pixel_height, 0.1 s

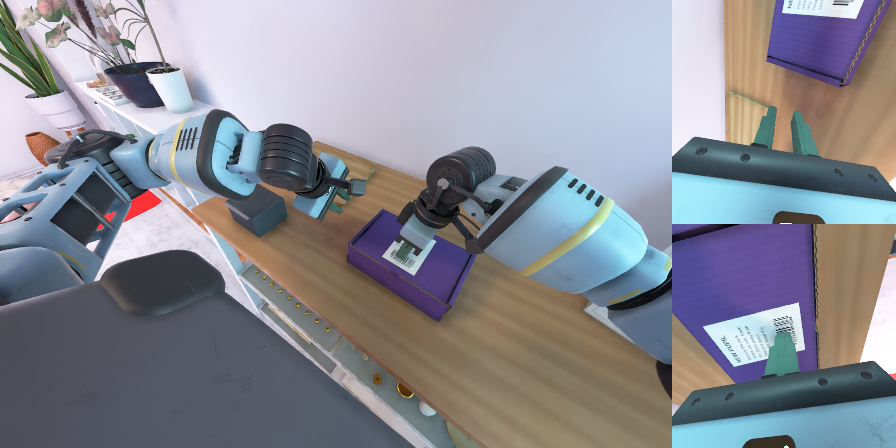R 144 388 291, -17 98 7, -62 -5 -78, 0. L 10 328 384, 39 79 47, -49 61 -62, 22. Base. Head 34 46. Camera 473, 0 72 70, 100 0 0

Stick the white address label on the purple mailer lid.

R404249094500500500501 L340202145500500500500 B500500500 E500500
